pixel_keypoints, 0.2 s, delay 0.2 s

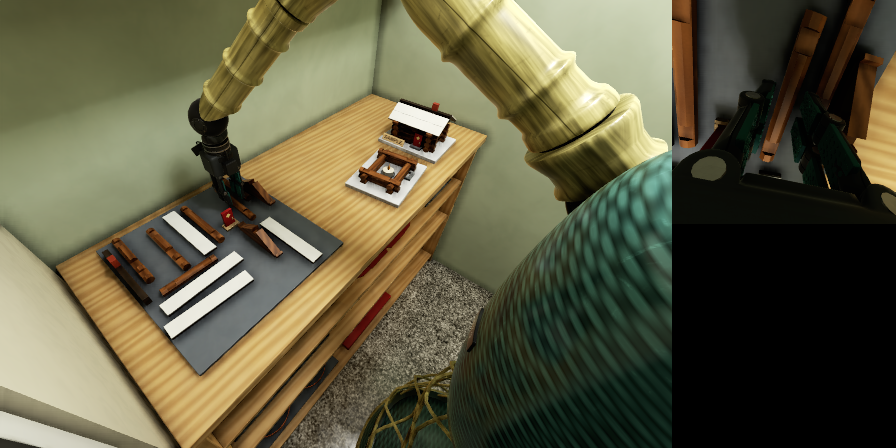R -300 -88 872, -3 68 73, 67 -53 52, 29. Base. Camera 639, 3 -69 -73

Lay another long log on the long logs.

R386401505390459506402449501 B500500500
